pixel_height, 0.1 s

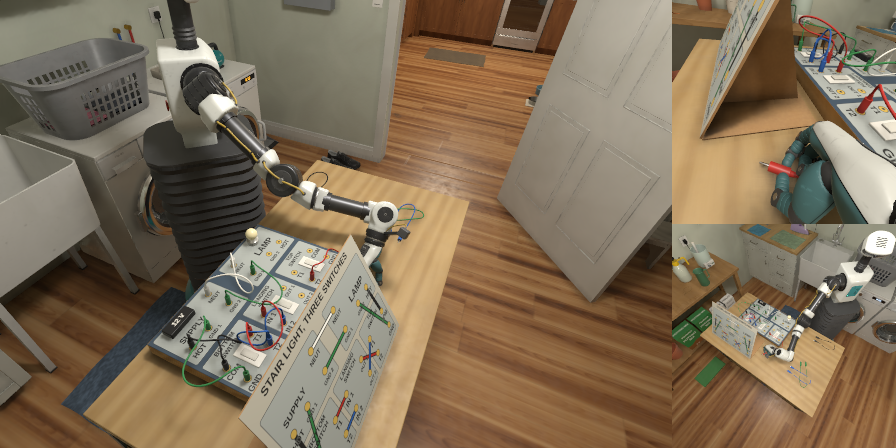R 118 833 630, 24 89 -39, -84 -1 -54, 0, tips 18 35 106, 18 57 108, 7 44 65, -10 41 58, -21 40 53. Base. Camera 830, 2 67 74, 100 -3 0

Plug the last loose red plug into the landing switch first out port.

R370288016500500500501t501513492i503487492m500500498r499501498l500501499 B500500500
